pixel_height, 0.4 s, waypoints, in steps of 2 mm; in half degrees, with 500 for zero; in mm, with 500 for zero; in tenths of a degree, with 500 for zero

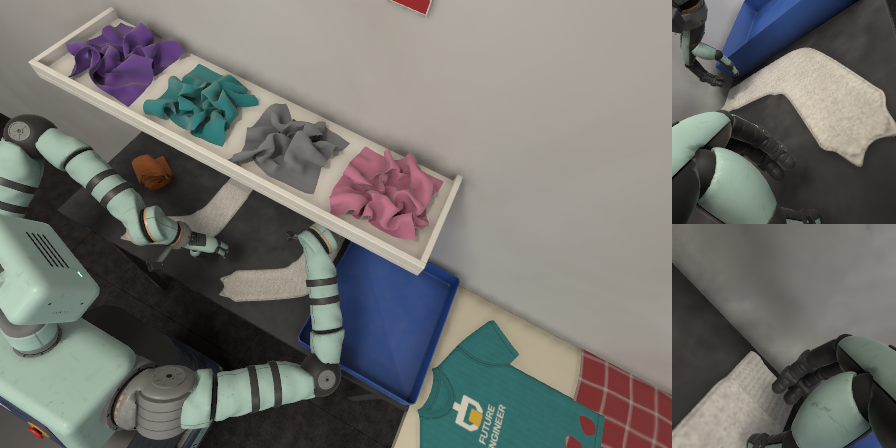R 79 919 424, 0 100 1, 46 -1 89, 36, tips 13 15 104, 18 64 105, 4 64 105. L -222 911 348, 0 100 0, -99 0 -15, 36, tips 13 -15 104, 18 -64 105, 4 -64 105. Base. Camera 1776, 10 89 45, 99 -12 0

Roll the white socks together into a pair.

R330233420503500498501t500500500i500500500 L227274423500504500499t500500500i500501501m500500500 B500500500
